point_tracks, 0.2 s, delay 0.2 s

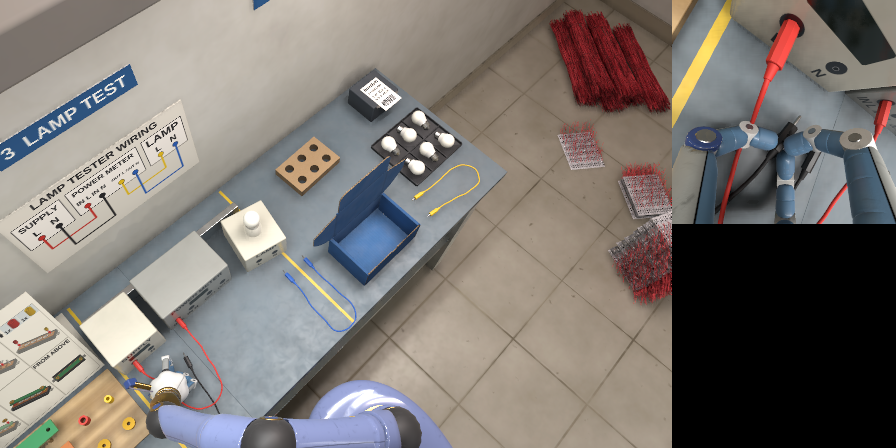R -420 380 1377, -23 -13 96, 74 -67 8, 9, tips 0 -16 132, 8 5 128, -10 8 130. Base. Camera 1437, 7 -44 -90
0: (167.7, 391.8, 1.261)
1: (166.8, 375.2, 1.376)
2: (175.3, 367.4, 1.378)
3: (0.000, -0.016, 0.132)
4: (0.008, 0.005, 0.128)
5: (-0.010, 0.008, 0.130)
base: (0.000, 0.000, 0.000)

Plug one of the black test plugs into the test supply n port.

0: (168.4, 391.5, 1.264)
1: (169.2, 373.5, 1.379)
2: (175.1, 368.1, 1.381)
3: (0.000, -0.010, 0.130)
4: (0.006, 0.004, 0.127)
5: (-0.005, 0.003, 0.127)
